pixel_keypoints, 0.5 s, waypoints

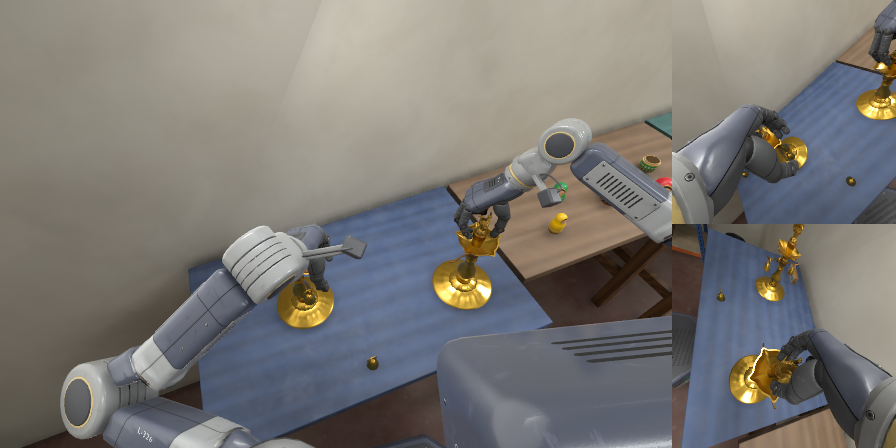R 308 16 763, 19 71 67, -95 -4 32, 33, tips 15 23 124, 24 71 125, 6 71 125, -10 41 66, -22 40 59. L -21 82 635, 26 61 75, 4 77 -64, 44, tips 15 -17 124, 23 -76 125, 7 -77 125, -10 -40 66, -21 -39 60. Base. Camera 842, -8 -63 -77

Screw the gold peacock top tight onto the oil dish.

R648456481650496525636525476t500499500i500500500m500500500r500500500l500499501 L464507500487592500487545500t500500500i500500500r500500500l500500500 B500500500
